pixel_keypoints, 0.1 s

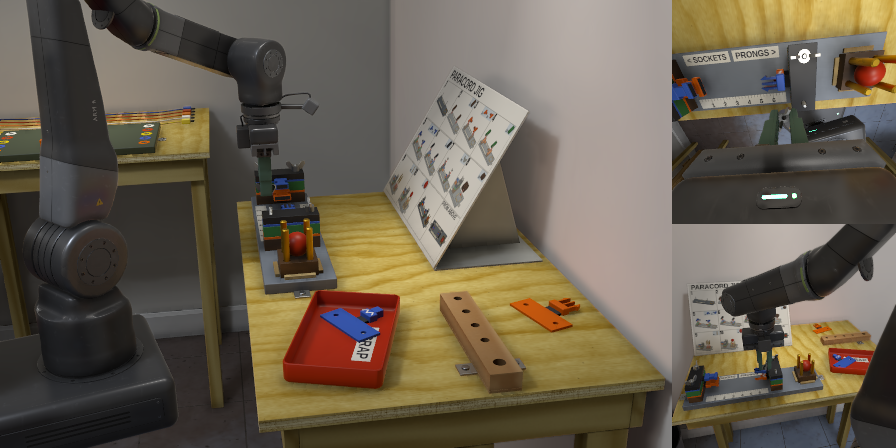R -126 -66 1447, 2 94 35, 14 35 -93, 14. Base. Camera 1395, -2 -93 -36

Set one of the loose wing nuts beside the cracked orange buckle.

R425358517428450512428456521 B500500500
